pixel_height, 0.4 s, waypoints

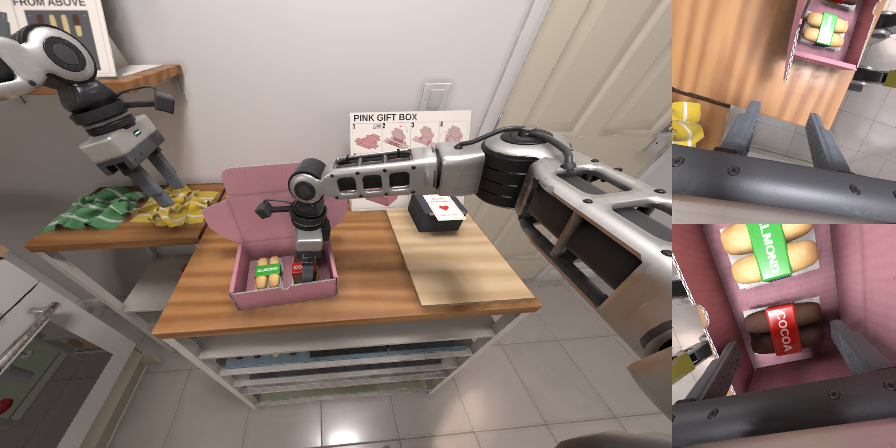R -70 406 325, -13 99 -2, -16 0 99, 96. L -314 239 358, 21 98 3, 17 0 -99, 50. Base. Head -10 42. Camera 469, 0 67 74, 100 0 0

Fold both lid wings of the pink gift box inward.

R321232162499500502460 L175190230
